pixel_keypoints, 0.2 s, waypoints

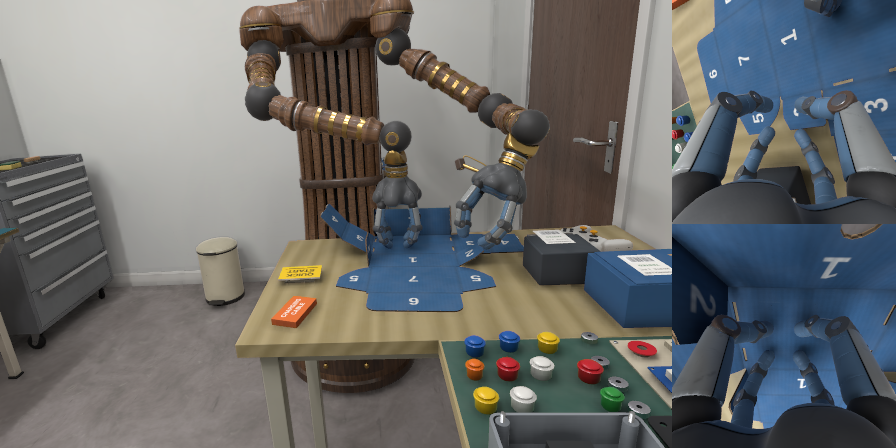R 174 42 1199, 7 95 31, 60 21 -78, 49, tips 0 -35 179, 34 0 179, 0 34 179, -35 0 179. L 335 27 1035, -42 90 11, -30 -26 92, 49, tips 0 35 179, 35 0 179, 0 -34 178, -42 -4 181. Base. Camera 440, -8 -95 -31

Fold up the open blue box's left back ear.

R560466505551523507571532502t500501500i502500501m500505502r500500500 L652443499619502502634515502i500500500m500500500r512506496 B500500500
